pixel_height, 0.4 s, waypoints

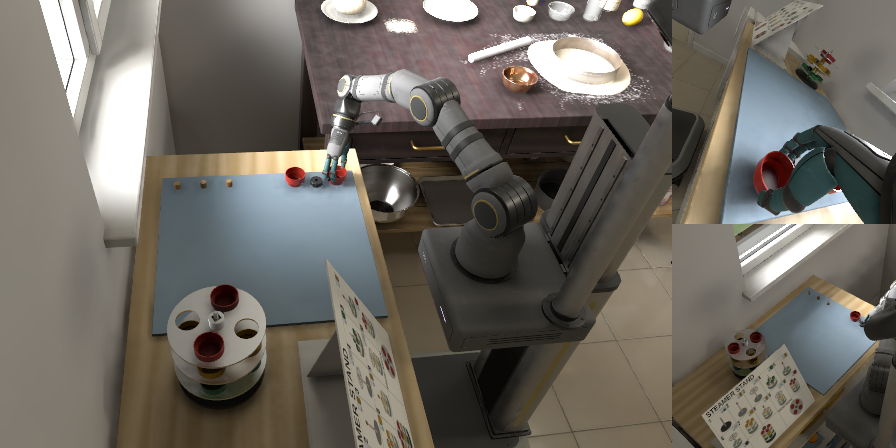R 85 1054 1205, 8 100 -4, -48 0 -88, 47, tips 13 10 105, 18 69 106, 4 69 105. Base. Camera 1095, 5 72 69, 100 -8 0

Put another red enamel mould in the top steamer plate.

R336163077500500500483t501515498i499491499m500494499 B500500500
